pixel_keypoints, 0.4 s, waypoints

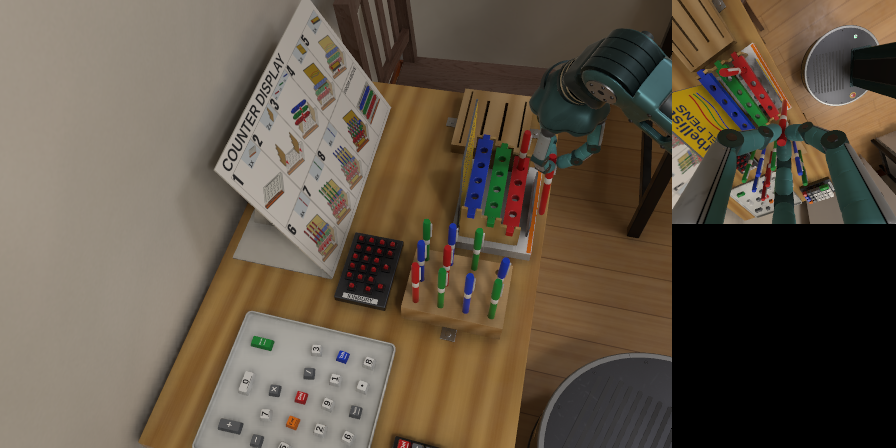R 319 -95 900, 11 57 82, 23 79 -57, 7, tips 0 -12 151, 9 5 150, -10 6 152. Base. Camera 936, -11 -56 -82

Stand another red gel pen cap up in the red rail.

R708258550689332552703366538t500528480i468482471m535479467
